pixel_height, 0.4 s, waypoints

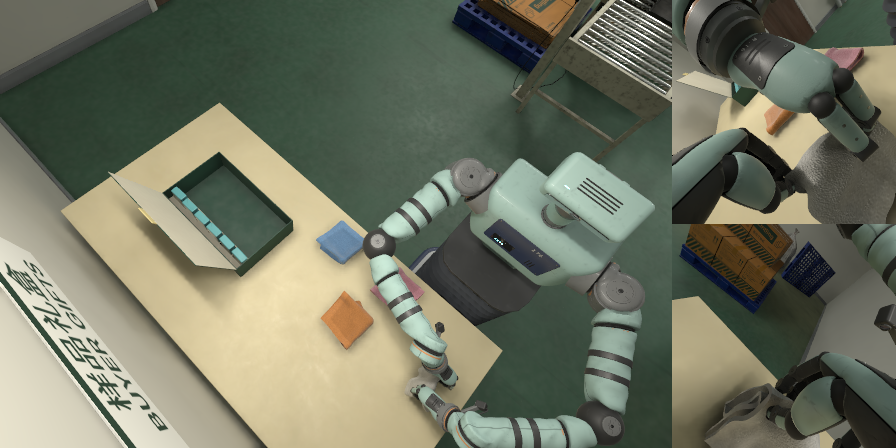R 378 1143 52, -1 100 1, 73 1 -69, 5, tips 14 33 103, 20 50 104, 4 53 104. L 323 1143 -4, 0 100 0, 72 0 -69, 0, tips 10 -39 101, 15 -50 105, 4 -43 102. Base. Camera 1257, 7 91 41, 100 -7 0

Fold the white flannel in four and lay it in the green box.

R448381128500500500495t502522490i497486494m500493497 L432403130500500500500t506482490i502520492m500502499
